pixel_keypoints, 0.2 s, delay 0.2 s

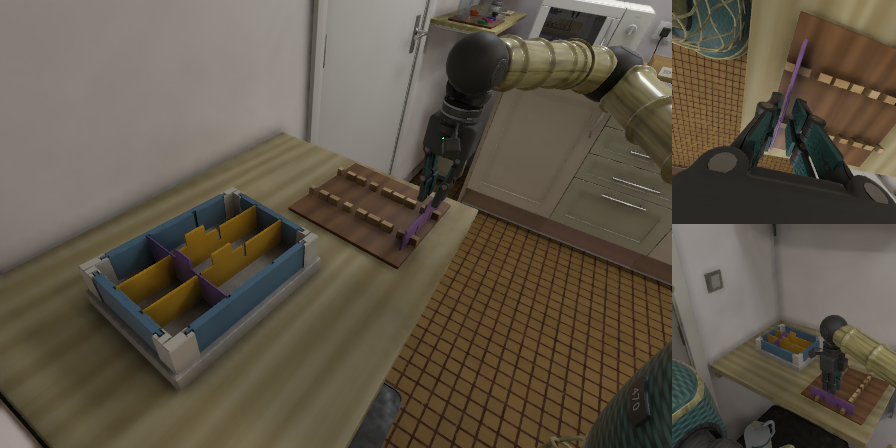R 186 -62 686, -10 77 64, -81 -43 40, 16. Camera 471, 10 -77 -63

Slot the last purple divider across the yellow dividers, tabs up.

R610381526600470523584458523
